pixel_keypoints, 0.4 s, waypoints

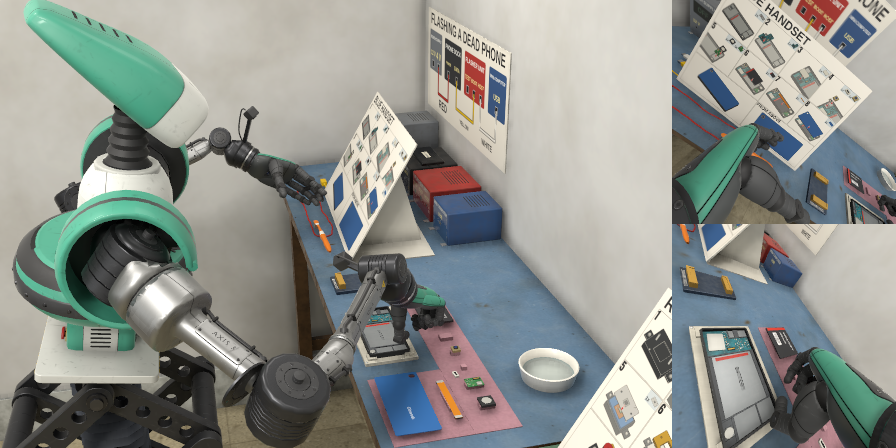R 138 203 1503, 4 89 45, 64 -38 67, 10, tips 18 29 106, 18 65 107, 7 43 74, -10 40 66, -22 39 59. L -74 -68 1838, 54 67 -51, -70 3 -71, 96, tips 15 12 123, 21 -106 124, 4 -106 125, -13 -107 122, -28 -104 102. Base. Camera 842, -4 -91 -42

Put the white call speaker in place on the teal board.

R607609461600700465612694458t500503500i500497500m500500500r500500500l501500500 L438402500t500500500m500500500 B500500500
